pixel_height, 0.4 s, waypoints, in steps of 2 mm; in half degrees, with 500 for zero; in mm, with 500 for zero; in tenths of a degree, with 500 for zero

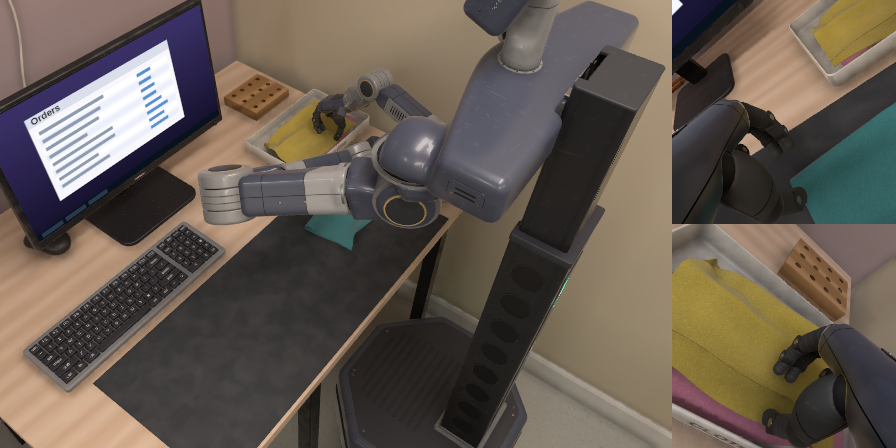R 25 1100 1317, -3 100 2, -81 -4 59, 35, tips 15 22 124, 24 72 125, 7 72 125, -10 40 66, -21 39 59. L 2 1040 998, 3 100 4, 81 0 -59, 39, tips 15 -20 125, 24 -74 126, 6 -74 125, -10 -40 66, -21 -39 60. Base. Camera 1843, 3 74 67, 100 -4 0

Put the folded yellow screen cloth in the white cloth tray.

R328133368t500500500i500500500m500499500r500499500l500500500 L318204401500500500501t500500500i500500500m500500500r500500499l500500500 B500500500
